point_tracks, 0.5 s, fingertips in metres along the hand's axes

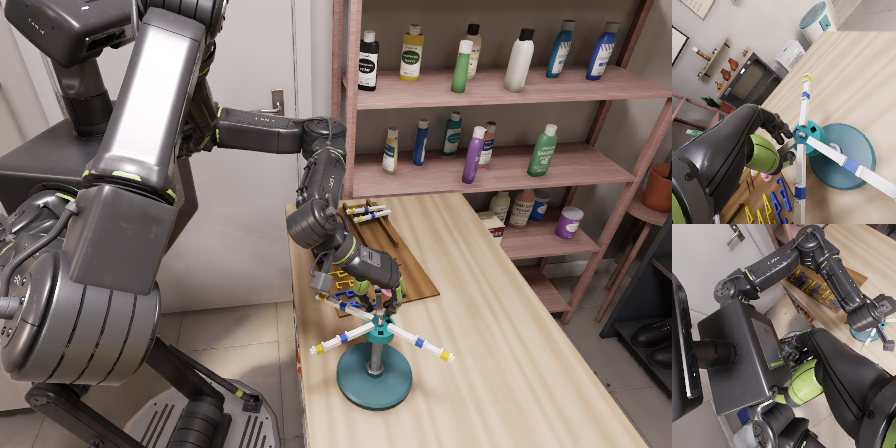R -252 -135 570, -83 38 42, 49 13 86, 49, tips 15 15 124, 21 79 125, 4 79 125, -12 80 122, -27 82 110. L 79 154 793, 7 75 66, -100 2 8, 18, tips 15 -31 124, 24 -65 125, 5 -63 126, -10 -43 56, -22 -42 51. Base. Camera 759, 2 -81 -59
0: (210.0, 75.2, 0.520)
1: (122.9, 112.8, 0.540)
2: (168.3, 130.1, 0.600)
3 thumb: (0.015, 0.015, 0.124)
4 index: (0.021, 0.079, 0.125)
5 middle: (0.004, 0.079, 0.125)
6 ring: (-0.012, 0.080, 0.122)
7 little: (-0.027, 0.082, 0.110)
10: (377.1, 261.0, 0.714)
11: (366.9, 305.8, 0.794)
12: (387.6, 305.6, 0.792)
13 thumb: (0.015, -0.031, 0.124)
14 index: (0.024, -0.065, 0.125)
15 middle: (0.005, -0.063, 0.126)
16 ring: (-0.010, -0.043, 0.056)
17 little: (-0.022, -0.042, 0.051)
base: (0.000, 0.000, 0.000)

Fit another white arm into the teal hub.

0: (210.0, 75.3, 0.520)
1: (122.8, 112.8, 0.540)
2: (168.4, 130.3, 0.600)
4 index: (0.021, 0.080, 0.125)
6 ring: (-0.012, 0.079, 0.122)
10: (380.2, 225.6, 0.737)
11: (369.1, 275.3, 0.812)
12: (389.1, 273.1, 0.814)
14 index: (0.025, -0.063, 0.126)
15 middle: (0.006, -0.063, 0.126)
16 ring: (-0.010, -0.041, 0.061)
17 little: (-0.021, -0.040, 0.055)
